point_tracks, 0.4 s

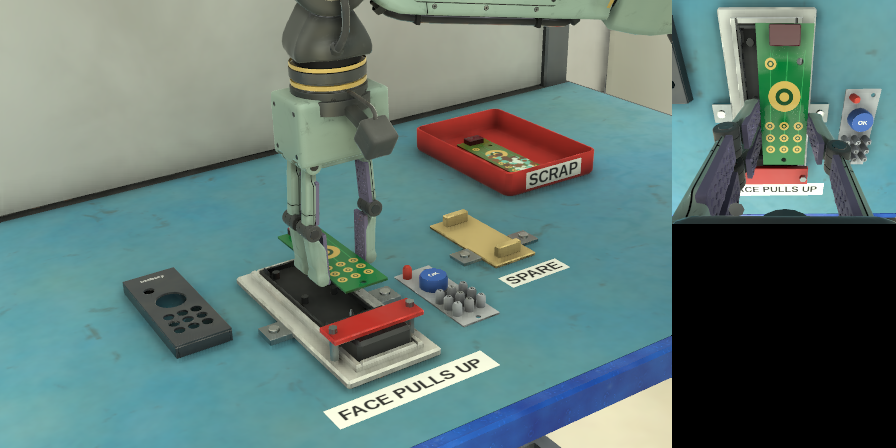R 2 23 835, 5 90 43, 87 -25 43, 41. Camera 1319, -5 -90 -43
0: (329.7, 119.0, 0.784)
1: (306.8, 258.0, 0.822)
2: (367.0, 239.5, 0.848)

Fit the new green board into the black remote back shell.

0: (317.6, 137.5, 0.781)
1: (296.5, 275.2, 0.820)
2: (352.5, 257.6, 0.845)
